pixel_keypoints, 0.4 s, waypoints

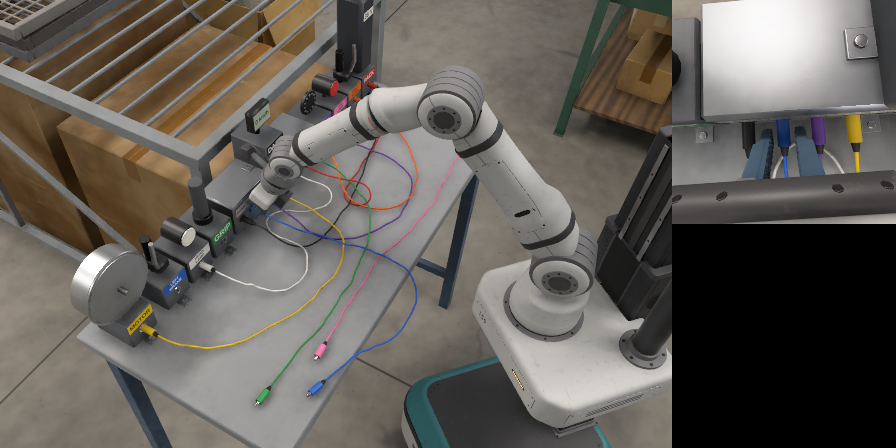R -177 -35 1464, -37 45 81, 50 -65 58, 22. Base. Camera 1956, 0 -67 -75

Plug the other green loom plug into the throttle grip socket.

R446429469424482468433464469 B500500500
